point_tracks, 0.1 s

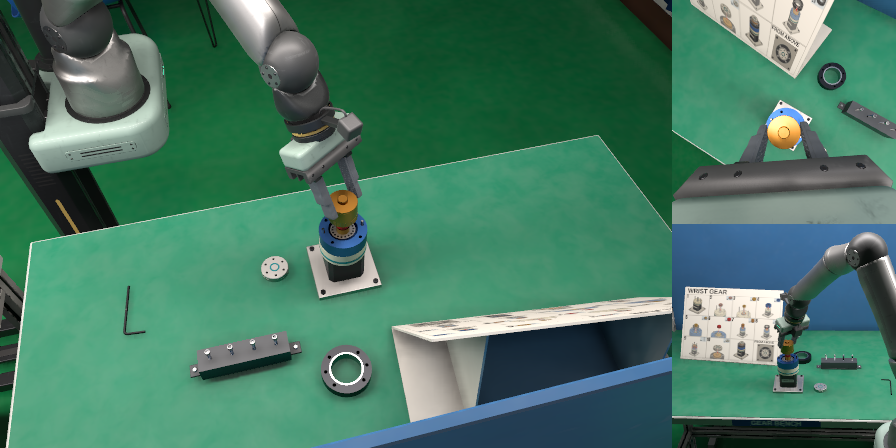R 9 -36 839, 31 76 57, -66 60 -45, 45. Camera 827, -2 -61 -79
0: (314.5, 130.8, 0.771)
1: (354.9, 186.7, 0.853)
2: (326.5, 211.8, 0.824)

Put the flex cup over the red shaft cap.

0: (314.3, 133.8, 0.775)
1: (352.5, 191.2, 0.855)
2: (328.5, 212.4, 0.830)
